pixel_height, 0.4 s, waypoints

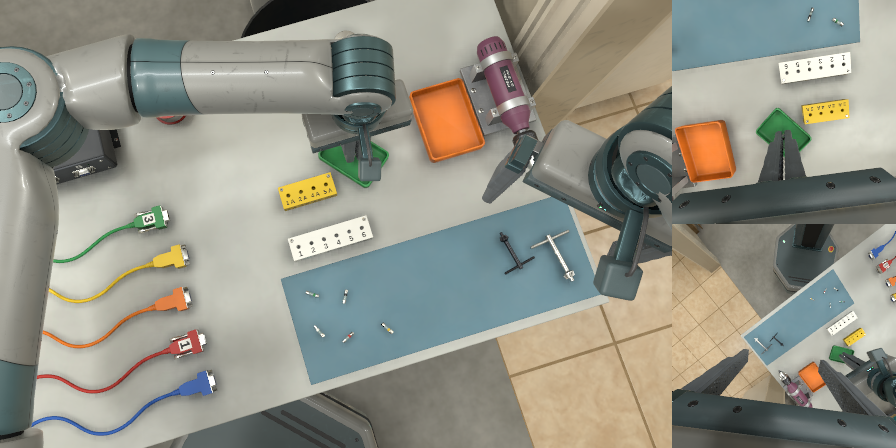R 222 627 120, 0 100 0, -88 0 47, 128. L 23 870 271, 0 100 0, -96 0 -29, 4. Camera 900, 0 98 18, 100 0 0

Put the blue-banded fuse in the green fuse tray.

R554220274500500500500 L353152021500500500496
